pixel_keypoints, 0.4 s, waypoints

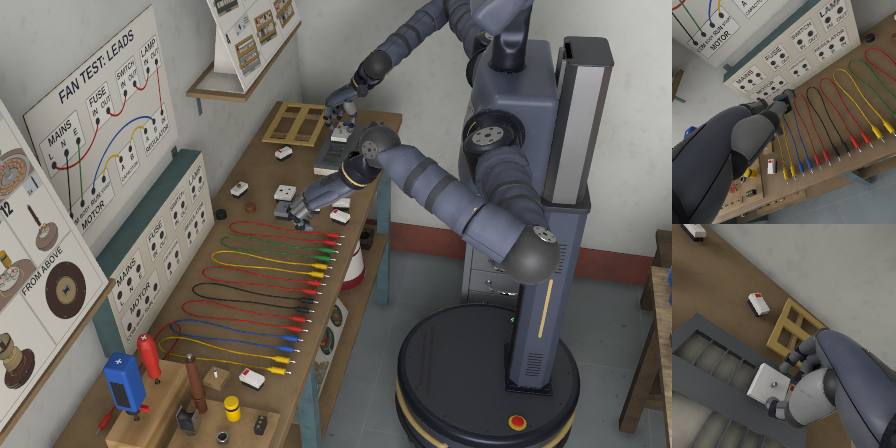R 12 -274 2058, 3 78 63, -97 -13 21, 21, tips 15 21 124, 15 71 125, 6 44 74, -10 41 66, -21 39 59. L -18 2 1403, 3 78 63, 99 8 -15, 0, tips 64 -96 80, 23 -80 105, 5 -84 111, -13 -78 106, -31 -69 91. Base. Camera 1947, -3 -78 -63

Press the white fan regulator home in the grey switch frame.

R502298500509355501497353500t500506500i500494500m500500499r500500500l500500500 L487424500t501500499i500499501m500500500r500500500
